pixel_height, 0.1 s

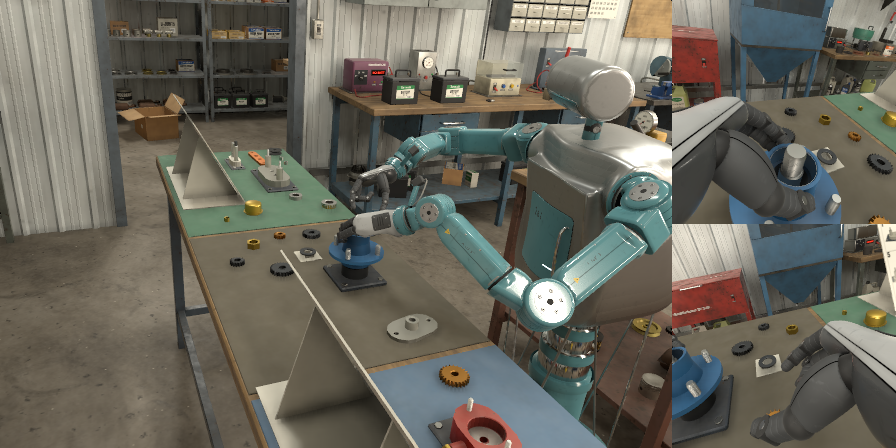R 116 543 1365, -10 64 -76, -99 0 14, 41, tips 15 8 125, 16 85 125, 6 44 75. L 82 537 1177, -23 65 72, 95 1 30, 56, tips 14 -10 125, 20 -81 126, 3 -81 126. Base. Camera 657, 2 40 92, 100 -6 0

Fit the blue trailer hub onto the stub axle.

R367206113500500500501t500500500i500500500m500501499 L357233117500500499506t501504500i500496500m500496500 B500500500
